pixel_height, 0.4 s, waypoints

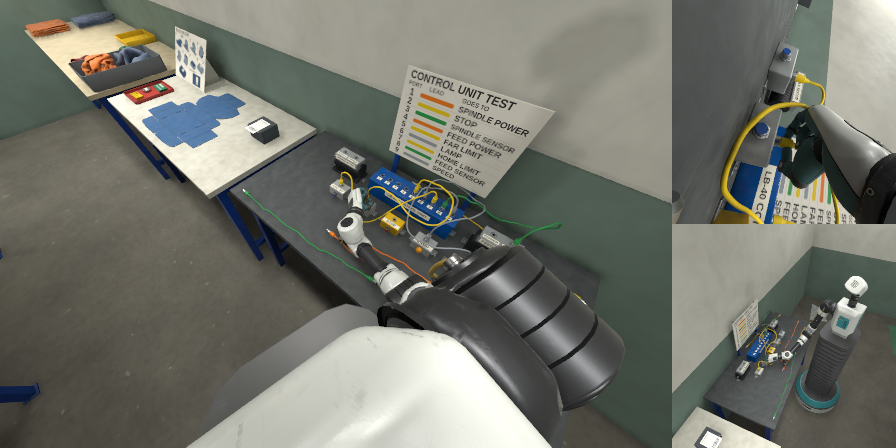R 135 670 602, 77 31 56, -55 -15 82, 0, tips 13 38 104, 18 61 107, 6 45 63, -10 43 56, -22 42 50. Base. Head -33 55. Camera 731, 0 82 57, 100 0 0

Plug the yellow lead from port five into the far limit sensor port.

R369196062494500496499t508521487i505478486m500500500r500500500l500500500 B500500500 E499500
